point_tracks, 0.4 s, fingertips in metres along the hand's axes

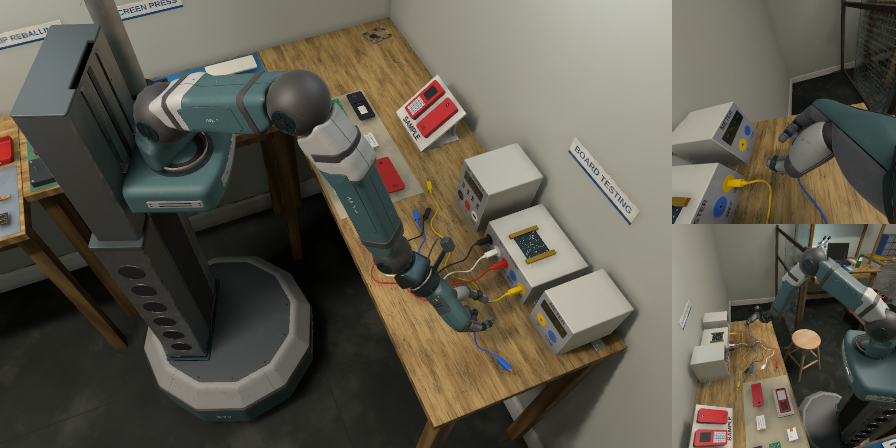R 301 173 1105, 82 9 57, 16 92 -37, 15, tips 15 26 124, 15 68 126, 7 44 74. Base. Camera 1908, -2 -56 -83
0: (442.8, 309.2, 1.036)
1: (482.4, 300.7, 1.111)
2: (486.9, 317.8, 1.098)
3 thumb: (0.015, 0.026, 0.124)
4 index: (0.015, 0.068, 0.126)
5 middle: (0.007, 0.044, 0.074)
base: (0.000, 0.000, 0.000)

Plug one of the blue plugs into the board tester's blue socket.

0: (439.1, 351.0, 1.024)
1: (482.0, 343.8, 1.094)
2: (484.3, 362.0, 1.082)
3 thumb: (0.015, 0.025, 0.125)
4 index: (0.015, 0.069, 0.126)
5 middle: (0.006, 0.043, 0.073)
base: (0.000, 0.000, 0.001)
